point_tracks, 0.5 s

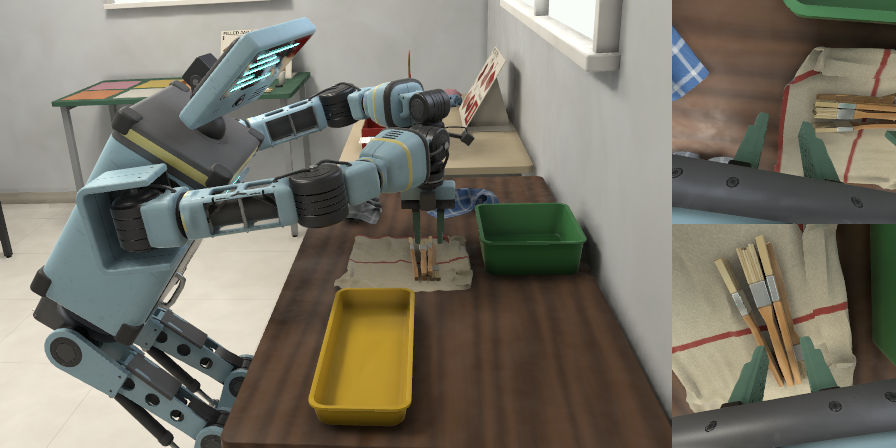R 199 28 1528, 6 93 36, 99 -1 -16, 36. L 219 -69 1658, 5 93 36, -28 36 -89, 34. Base. Camera 645, -6 -93 -35
0: (427.0, 183.1, 1.484)
1: (414.8, 236.2, 1.533)
2: (441.0, 236.2, 1.524)
10: (428.8, 143.5, 1.615)
11: (427.3, 197.3, 1.634)
12: (431.0, 189.8, 1.682)
base: (0.000, 0.000, 0.000)

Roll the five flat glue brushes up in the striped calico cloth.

0: (431.8, 182.9, 1.473)
1: (420.3, 234.7, 1.529)
2: (445.1, 238.0, 1.504)
10: (435.2, 149.2, 1.604)
11: (434.4, 203.3, 1.623)
12: (436.8, 195.6, 1.672)
